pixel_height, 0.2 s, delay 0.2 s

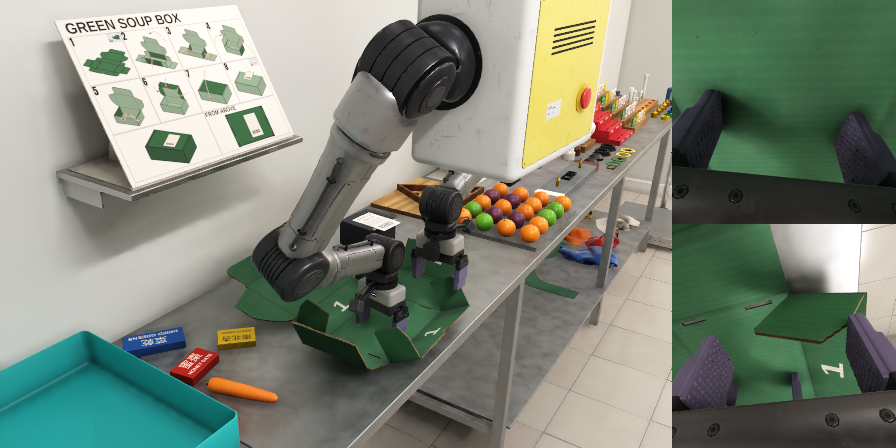R 229 670 1268, 3 100 -2, 79 -3 -62, 94. L 95 749 1191, 0 100 0, -70 0 71, 94. Base. Camera 763, 0 39 92, 100 0 0

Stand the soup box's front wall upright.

R419273083502500503490 L380327006500501500501 B500500500
